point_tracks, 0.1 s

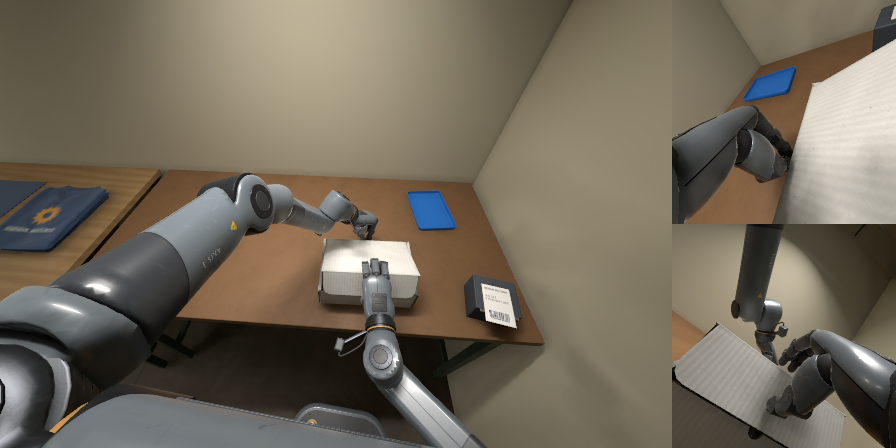R 87 146 657, 4 -11 99, 3 -99 -11, 50, tips 17 13 124, 27 80 125, 6 80 125, -16 81 121. L 108 51 856, 8 74 67, -79 45 -41, 0, tips 15 -38 123, 24 -48 124, 6 -44 69, -13 -41 62. Base. Head 9 49. Camera 746, 0 -66 -75
0: (372.2, 295.1, 0.537)
1: (366.6, 289.6, 0.661)
2: (367.8, 264.4, 0.653)
3: (0.017, 0.013, 0.124)
4: (0.027, 0.080, 0.125)
5: (0.006, 0.080, 0.125)
6: (-0.016, 0.081, 0.121)
10: (365.9, 211.0, 0.776)
11: (363.6, 238.8, 0.852)
12: (367.8, 236.0, 0.860)
13: (0.015, -0.038, 0.123)
14: (0.024, -0.048, 0.124)
15: (0.006, -0.044, 0.069)
16: (-0.013, -0.041, 0.062)
base: (0.000, 0.000, 0.000)
head: (0.151, 0.852)

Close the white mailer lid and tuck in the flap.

0: (372.0, 293.3, 0.540)
1: (366.5, 287.6, 0.663)
2: (367.7, 263.3, 0.655)
3: (0.017, 0.015, 0.123)
4: (0.026, 0.080, 0.125)
5: (0.006, 0.079, 0.124)
6: (-0.016, 0.080, 0.121)
10: (365.7, 211.1, 0.776)
11: (363.3, 238.8, 0.852)
12: (367.5, 236.1, 0.860)
13: (0.016, -0.040, 0.122)
14: (0.024, -0.049, 0.124)
16: (-0.013, -0.041, 0.061)
